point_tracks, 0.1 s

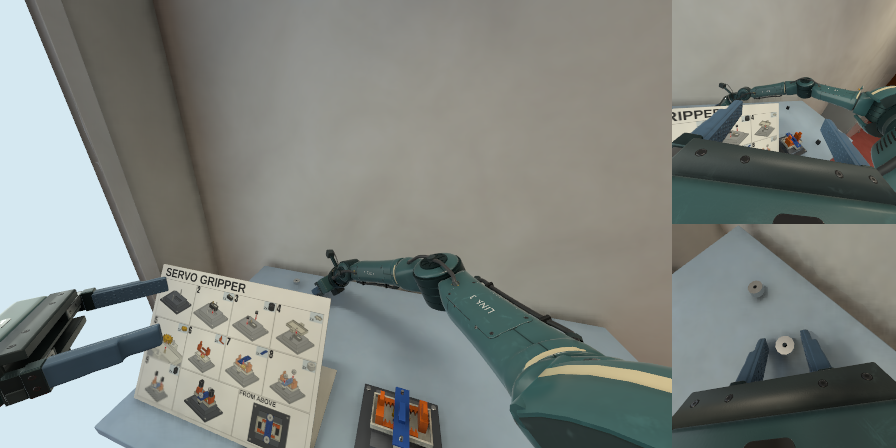R -56 235 823, -48 47 75, 73 -27 63, 46. L -220 100 269, 83 -15 53, 55 21 -81, 110. Base. Camera 1361, 0 -92 -39
0: (335.3, 277.7, 0.734)
1: (312.7, 291.1, 0.802)
2: (326.5, 283.1, 0.844)
10: (-14.9, 352.1, 0.205)
11: (144.5, 340.8, 0.217)
12: (156.4, 283.5, 0.321)
base: (0.000, 0.000, 0.000)

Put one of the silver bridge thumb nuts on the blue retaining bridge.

0: (335.3, 277.8, 0.733)
1: (316.9, 288.7, 0.815)
2: (322.6, 285.4, 0.831)
